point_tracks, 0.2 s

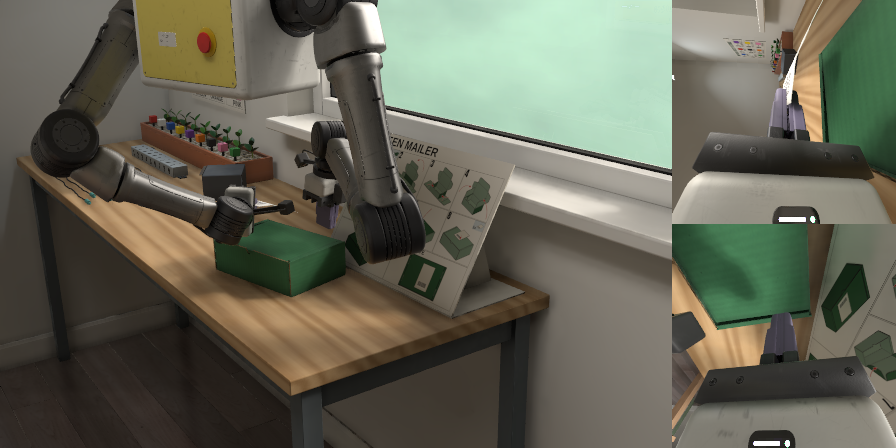R -20 -8 1662, -9 90 43, 69 -26 68, 0. L -187 -43 1731, 10 -21 97, -6 97 22, 0. Base. Camera 1421, -3 -95 -31
0: (330.1, 164.0, 1.610)
1: (321.7, 220.3, 1.655)
2: (328.5, 217.8, 1.668)
10: (233.9, 214.0, 1.615)
11: (246.2, 207.4, 1.733)
12: (246.6, 197.9, 1.729)
base: (0.000, 0.000, 0.000)

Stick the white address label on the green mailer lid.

0: (330.3, 164.1, 1.609)
1: (321.8, 220.4, 1.655)
2: (328.8, 217.8, 1.668)
10: (242.6, 223.4, 1.567)
11: (253.2, 215.9, 1.687)
12: (253.6, 206.3, 1.682)
